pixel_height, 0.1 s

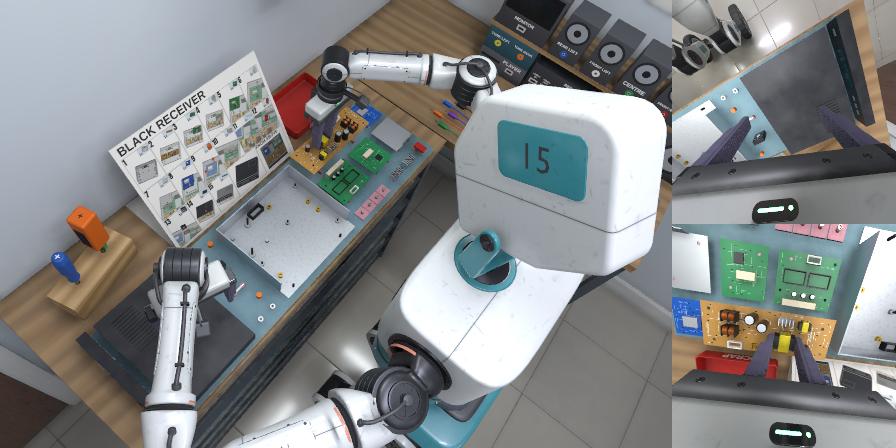R 103 1019 824, -1 100 0, -62 -1 -78, 38. L -148 965 318, -4 100 7, -85 0 -52, 128. Base. Camera 1109, 12 87 48, 99 -14 0

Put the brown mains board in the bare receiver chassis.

R319138126500500500464 L195310144 B500500500
